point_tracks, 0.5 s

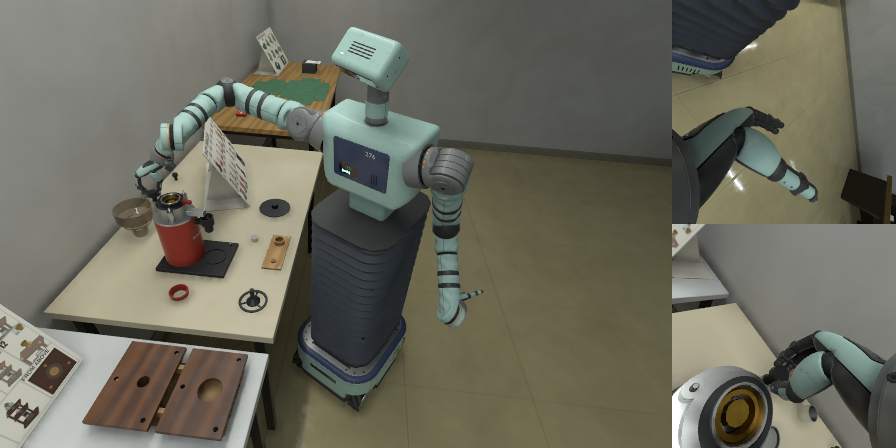R -572 -99 1111, -4 79 61, -99 3 -11, 17, tips 7 25 103, 20 54 105, 3 56 106. L 498 256 1306, 89 -30 35, 26 -30 -92, 81, tips 13 10 103, 18 -89 104, 3 -90 105. Base. Camera 1633, 5 -78 -62
0: (140.5, 156.5, 1.038)
1: (157.9, 191.1, 1.113)
2: (145.5, 191.3, 1.109)
3: (0.007, 0.025, 0.103)
4: (0.020, 0.054, 0.105)
5: (0.003, 0.056, 0.106)
10: (445.2, 305.2, 1.264)
11: (479.4, 291.1, 1.259)
12: (462.7, 294.4, 1.352)
13: (0.013, 0.010, 0.103)
14: (0.018, -0.089, 0.104)
15: (0.003, -0.090, 0.105)
base: (0.000, 0.000, 0.000)

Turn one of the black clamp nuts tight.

0: (139.7, 156.6, 1.037)
1: (152.6, 192.5, 1.106)
2: (149.6, 189.9, 1.116)
3: (0.021, 0.059, 0.085)
4: (0.017, 0.032, 0.095)
5: (0.004, 0.040, 0.099)
10: (445.1, 305.2, 1.263)
11: (479.4, 291.1, 1.259)
12: (462.6, 294.4, 1.351)
